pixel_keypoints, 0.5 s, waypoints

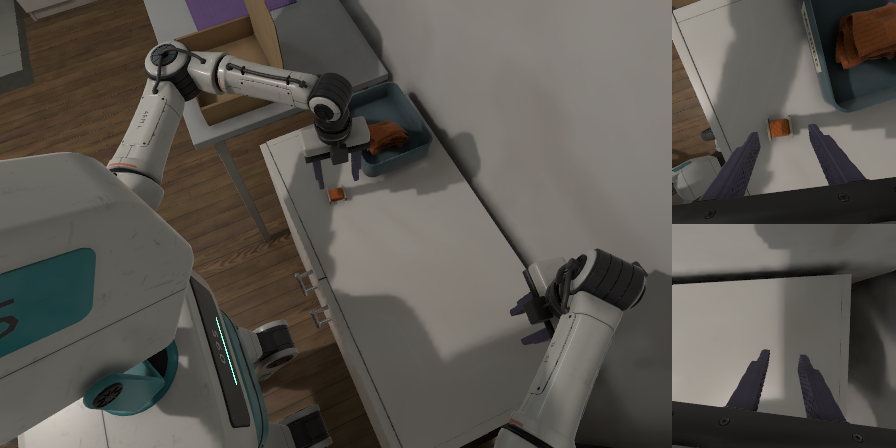R 332 177 715, 5 43 90, 21 88 -43, 40. L 4 -103 913, 5 42 91, 97 -25 6, 68. Base. Camera 855, -5 -43 -90

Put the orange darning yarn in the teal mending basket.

R716625501 L497412561518446554481459554
